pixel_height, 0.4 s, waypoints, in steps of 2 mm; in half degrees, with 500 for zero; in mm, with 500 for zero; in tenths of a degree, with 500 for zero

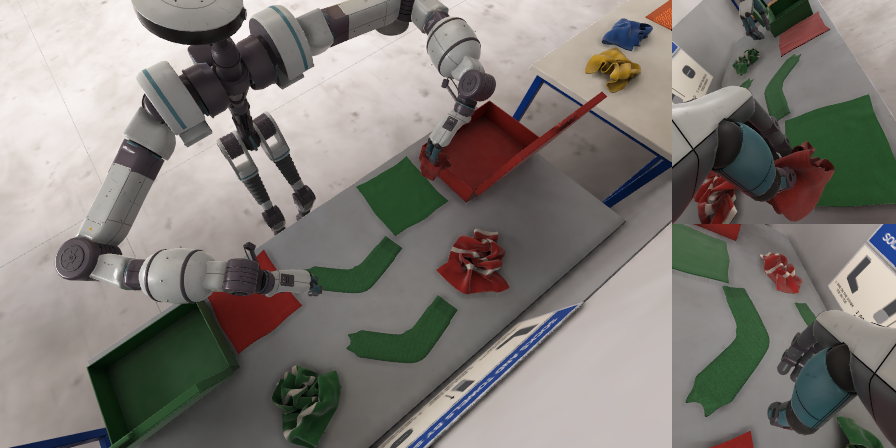R -183 1000 248, 0 100 0, 100 0 1, 40, tips 21 28 153, 30 88 154, 6 88 154. L 289 952 716, 0 100 0, 63 0 78, 10, tips 20 -42 153, 30 -70 155, 6 -75 154. Base. Camera 1988, -6 90 42, 100 7 0

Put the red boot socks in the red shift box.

R300287495500500500499t500500500i500500500m500500500 L446140518500506499490t502487496i499510497m500503499 B500500500
